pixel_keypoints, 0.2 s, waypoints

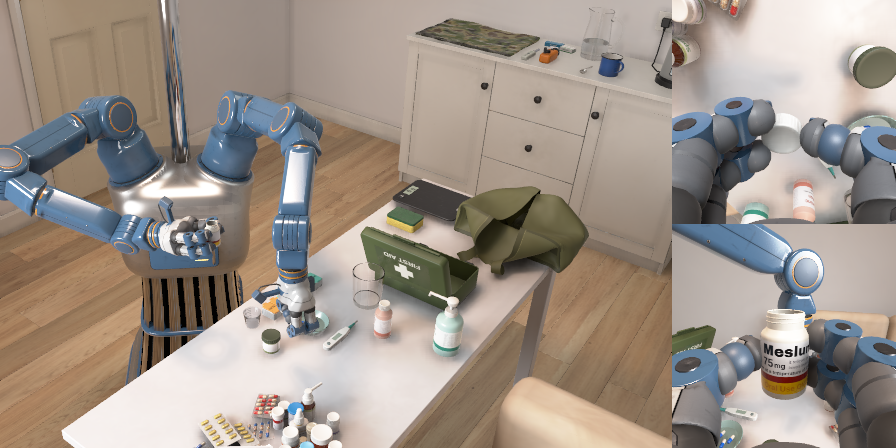R -269 23 1527, 90 0 -43, -37 49 -79, 24, tips 0 -23 115, 15 23 117, -15 23 117. L -87 210 1512, 0 88 47, -50 -41 77, 16, tips 0 22 107, 15 -15 109, -16 -20 109. Camera 1108, 3 -85 -52

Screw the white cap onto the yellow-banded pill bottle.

R329514500377510496371519504t500518489i500485492m500484492 L452536480449606479459615485t500498499i500501500m501503498
